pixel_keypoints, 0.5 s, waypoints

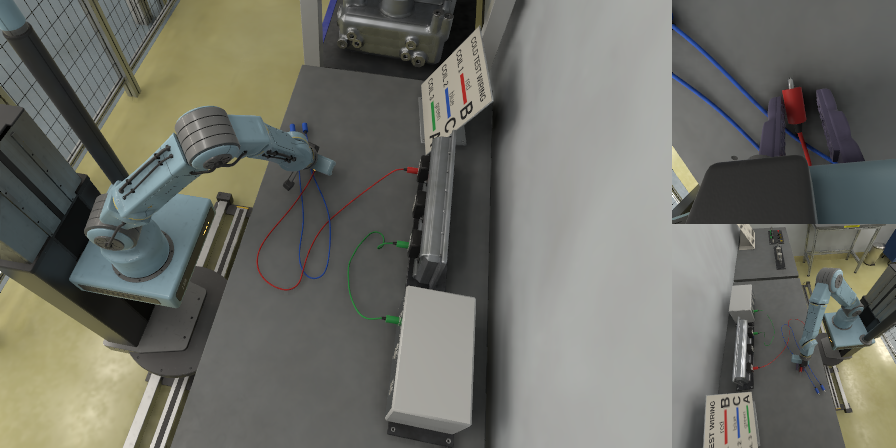R -60 -183 1323, 25 0 97, 89 40 -23, 28. Base. Camera 1061, 0 -51 -86

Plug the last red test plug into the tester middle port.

R466397500476404497482408502 B500500500
